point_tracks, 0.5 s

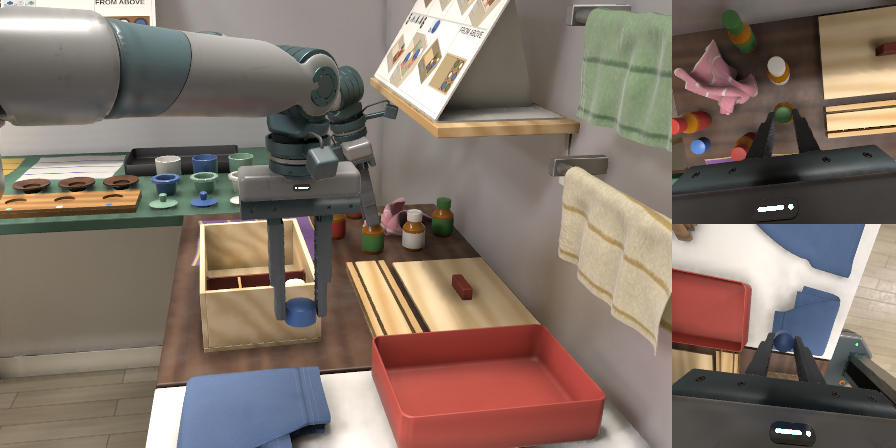R -42 95 791, -1 94 35, -98 6 -17, 36. L 68 -17 1339, 24 89 38, 19 35 -92, 31. Base. Camera 532, 0 -94 -35
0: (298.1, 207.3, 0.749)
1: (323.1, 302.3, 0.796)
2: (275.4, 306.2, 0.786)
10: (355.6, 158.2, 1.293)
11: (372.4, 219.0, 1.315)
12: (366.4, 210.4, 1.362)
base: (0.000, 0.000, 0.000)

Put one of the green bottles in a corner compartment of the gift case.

0: (298.1, 207.4, 0.749)
1: (320.7, 302.7, 0.796)
2: (278.0, 306.2, 0.787)
10: (355.6, 158.3, 1.293)
11: (371.7, 218.3, 1.320)
12: (366.8, 211.2, 1.358)
base: (0.000, 0.000, 0.001)
